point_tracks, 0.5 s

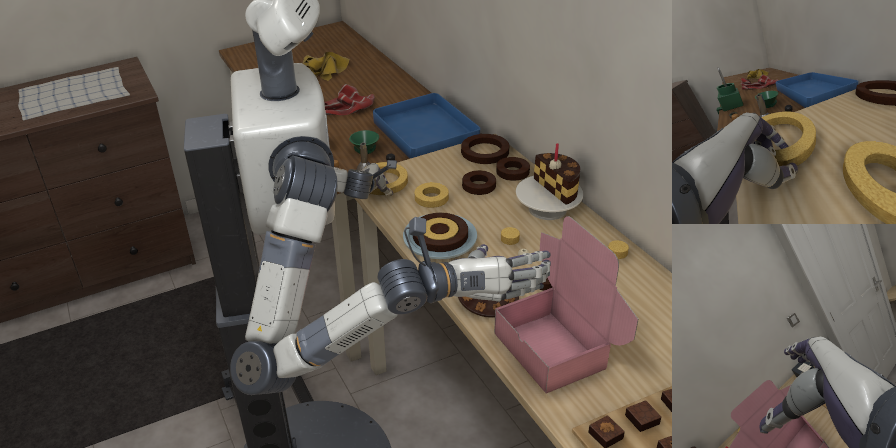R 312 53 1347, 63 -26 73, 77 12 -62, 96, tips 15 -12 123, 21 106 124, 4 106 125, -13 107 122, -28 104 102. L 153 -109 2266, 54 43 72, 23 75 -62, 11, tips 16 -28 125, 15 -65 126, 6 -43 74, -10 -40 66, -22 -39 59. Base. Camera 1271, -9 -81 -59
0: (478.6, 273.7, 1.259)
1: (482.5, 248.3, 1.383)
2: (542.9, 257.7, 1.311)
3: (0.015, -0.012, 0.123)
4: (0.021, 0.106, 0.124)
5: (0.004, 0.106, 0.125)
6: (-0.013, 0.107, 0.122)
7: (-0.028, 0.104, 0.102)
10: (365.9, 166.7, 2.179)
11: (387.9, 190.2, 2.256)
12: (385.0, 182.7, 2.275)
13: (0.016, -0.028, 0.125)
14: (0.015, -0.065, 0.126)
15: (0.006, -0.043, 0.074)
16: (-0.010, -0.040, 0.066)
17: (-0.022, -0.039, 0.059)
base: (0.000, 0.000, 0.000)

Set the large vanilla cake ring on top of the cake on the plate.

0: (478.6, 273.5, 1.259)
1: (482.5, 248.2, 1.383)
2: (542.9, 257.5, 1.311)
10: (365.8, 165.4, 2.177)
11: (387.3, 187.6, 2.257)
12: (385.4, 182.7, 2.270)
13: (0.015, -0.034, 0.123)
14: (0.016, -0.059, 0.124)
15: (0.006, -0.044, 0.070)
16: (-0.010, -0.040, 0.062)
17: (-0.020, -0.039, 0.056)
